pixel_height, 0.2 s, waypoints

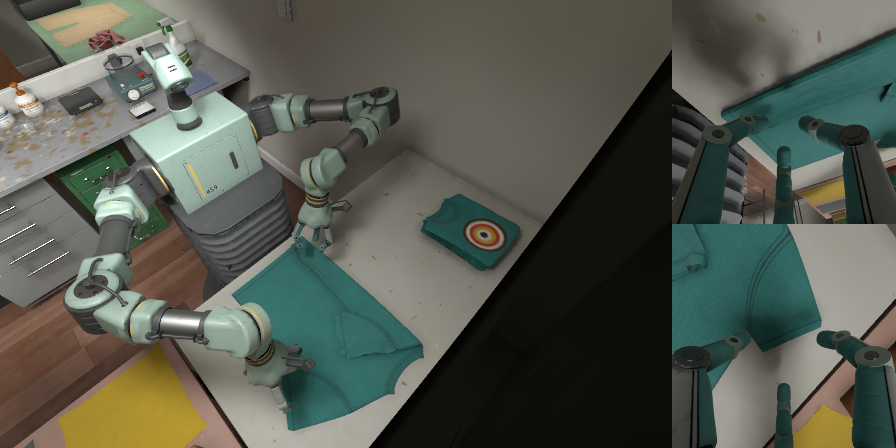R -166 817 201, 11 99 -13, -64 -3 -77, 84, tips 0 -50 147, 43 25 147, -43 25 147. L -111 816 575, -15 97 -21, 77 -2 -64, 39, tips 0 28 147, 24 -14 147, -24 -14 147. Base. Camera 901, -4 78 62, 100 6 0

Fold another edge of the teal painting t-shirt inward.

R290392074495485499501t500500500i500500500m500500500 L310240075503486506499t500501500i501500500m500500500 B500500500
